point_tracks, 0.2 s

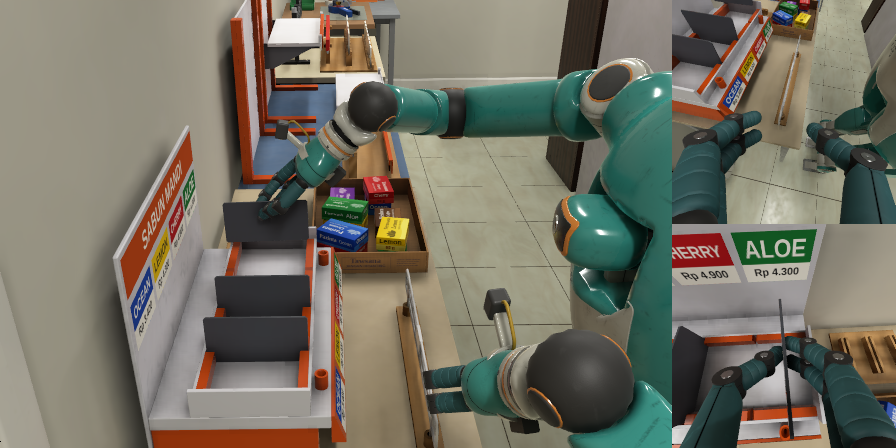R -109 -22 1061, -69 63 36, 1 -49 87, 0, tips 0 -7 145, 12 7 147, -12 7 146. L 144 167 707, -12 24 96, 98 -10 15, 49, tips 0 34 146, 12 -33 147, -12 -33 147. Base. Camera 683, -1 -88 -47
0: (317.8, 158.2, 1.018)
1: (264.9, 211.9, 1.052)
2: (266.2, 205.8, 1.070)
3: (0.000, -0.007, 0.145)
4: (0.012, 0.007, 0.147)
5: (-0.012, 0.007, 0.146)
10: (516.6, 381.8, 0.592)
11: (504.2, 379.1, 0.713)
12: (440.7, 388.1, 0.702)
13: (0.000, 0.034, 0.146)
14: (0.012, -0.033, 0.147)
15: (-0.012, -0.033, 0.147)
base: (0.000, 0.000, 0.000)

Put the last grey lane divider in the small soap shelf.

0: (320.7, 176.6, 0.989)
1: (266.2, 231.1, 1.024)
2: (267.6, 224.4, 1.042)
3: (0.000, 0.020, 0.128)
4: (0.012, -0.016, 0.135)
5: (-0.012, -0.013, 0.136)
10: (516.8, 381.5, 0.592)
11: (504.5, 378.7, 0.713)
12: (440.7, 387.7, 0.702)
13: (0.000, 0.035, 0.146)
